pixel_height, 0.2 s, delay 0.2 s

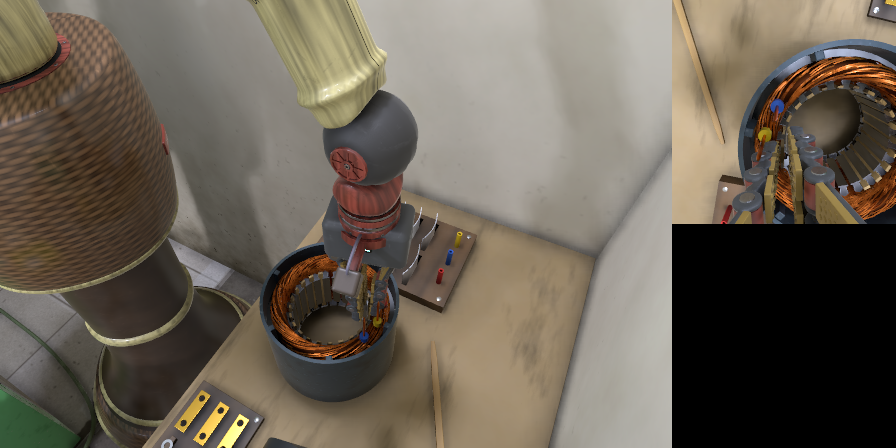R 20 526 312, 0 100 0, -97 0 26, 8. Camera 684, -3 76 65, 100 4 0

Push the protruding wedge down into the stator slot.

R367299163500500500501
